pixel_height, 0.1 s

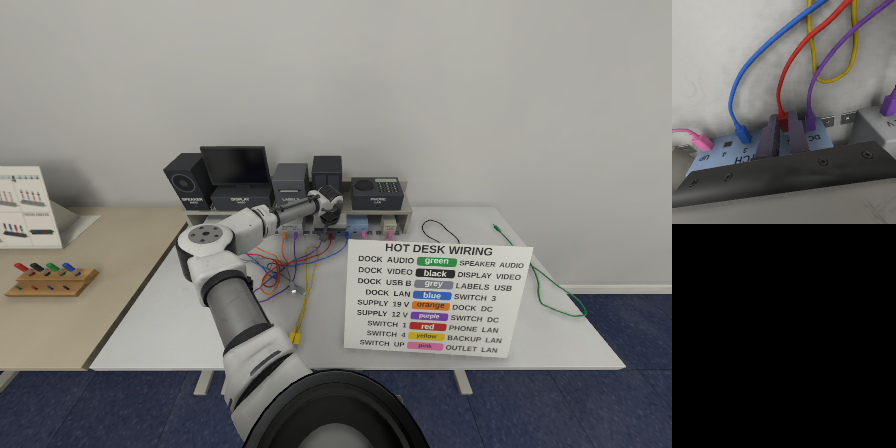R -21 620 597, 0 97 23, -100 0 0, 13. Base. Head 0 43. Camera 650, 0 68 73, 100 0 0

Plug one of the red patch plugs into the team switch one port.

R330235030501500500487 B500500500
